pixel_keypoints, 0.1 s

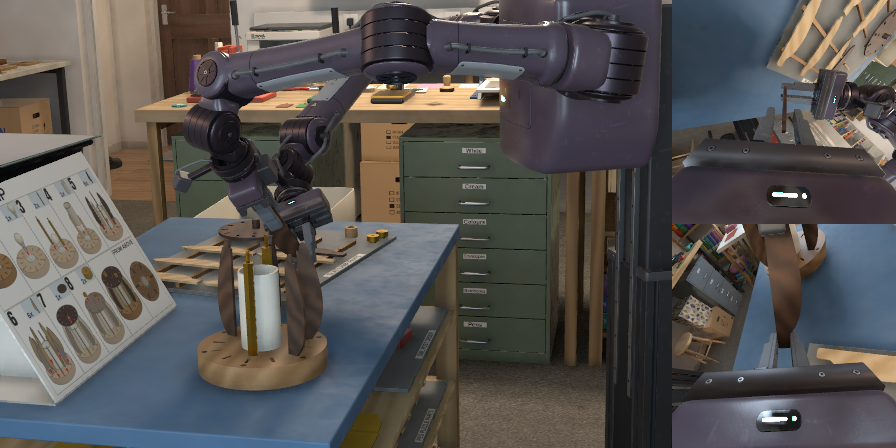R -54 55 1866, 13 72 -68, -91 36 19, 17. L -100 -14 1777, 38 60 71, -13 -72 68, 26. Base. Camera 574, -4 -97 -24

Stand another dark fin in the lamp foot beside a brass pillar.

R459472500473544501462550499 L409426508441481508444512508 B500500500
